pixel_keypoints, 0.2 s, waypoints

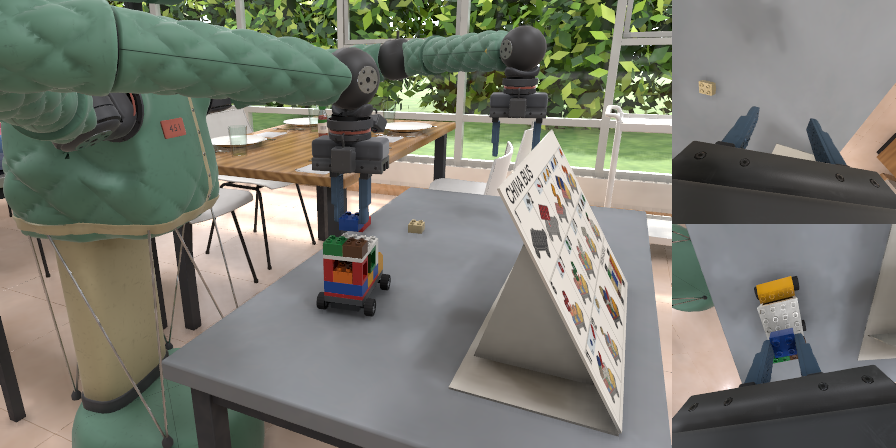R 25 -15 841, 2 95 32, 94 9 -32, 30. L 382 -156 1133, 3 95 32, 94 8 -33, 67. Base. Camera 1154, -2 -95 -32

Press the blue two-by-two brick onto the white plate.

R513374501502484499526487503 L681305500 B500500500
